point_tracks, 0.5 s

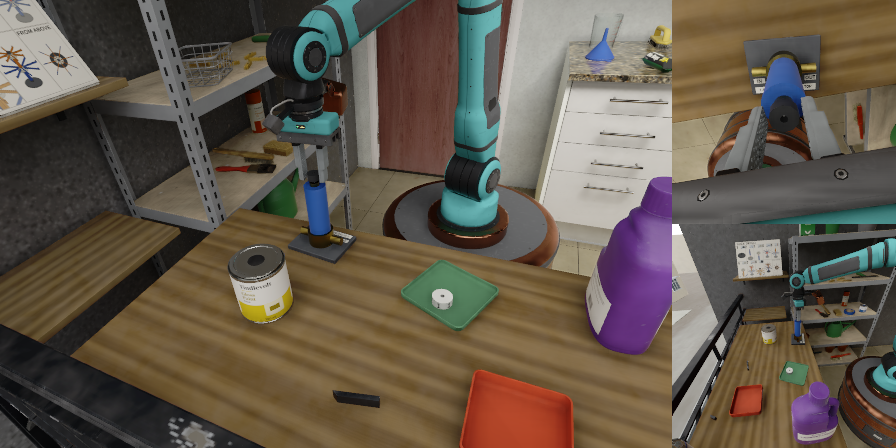R -45 -99 796, 8 82 56, -92 -16 36, 33. Camera 542, -9 -82 -57
0: (304.7, 113.8, 0.728)
1: (324.5, 174.6, 0.786)
2: (300.3, 171.5, 0.805)

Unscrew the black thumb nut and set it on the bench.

0: (304.4, 113.8, 0.727)
1: (320.8, 174.8, 0.786)
2: (303.5, 171.2, 0.805)
